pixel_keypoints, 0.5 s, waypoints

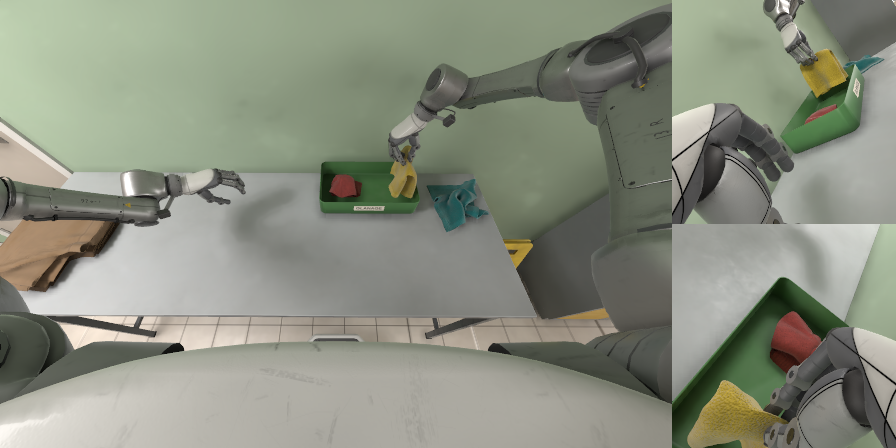R 229 -215 748, 29 52 80, -96 15 24, 4, tips 16 36 134, 26 54 135, 7 57 136, -11 52 132. L -339 -94 742, 41 29 87, -78 60 17, 49, tips 13 -18 134, 25 -83 135, 7 -83 135, -12 -85 132. Base. Head 0 57. Camera 1494, 0 -54 -84

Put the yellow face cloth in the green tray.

R571372543575414538571415535t502522492i497489495m499492496r500500500 L364432500390466500405447500t500500500i500500500r500500500 B500500500 E500500
